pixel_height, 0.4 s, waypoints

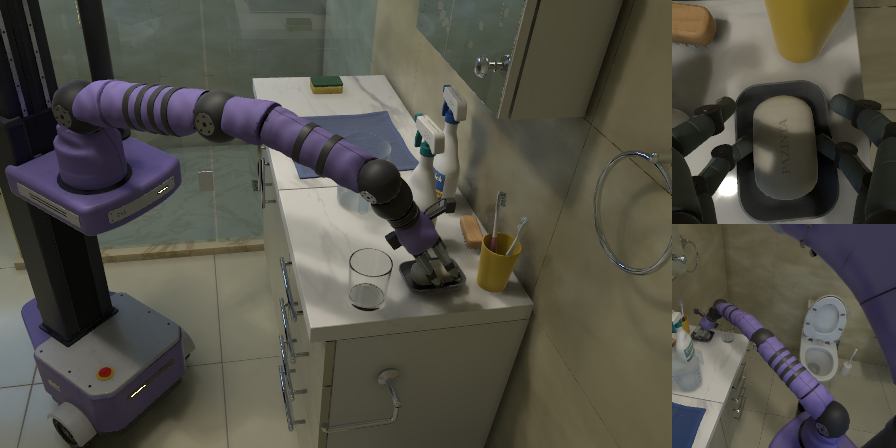R 253 758 906, 58 81 12, 20 0 -98, 74, tips 18 -45 147, 18 45 147, -18 33 146, -18 -34 146. Camera 937, 4 60 80, 100 -6 0

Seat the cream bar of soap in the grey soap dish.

R440262183500500500505t500499500i500502500m500506501r500495501
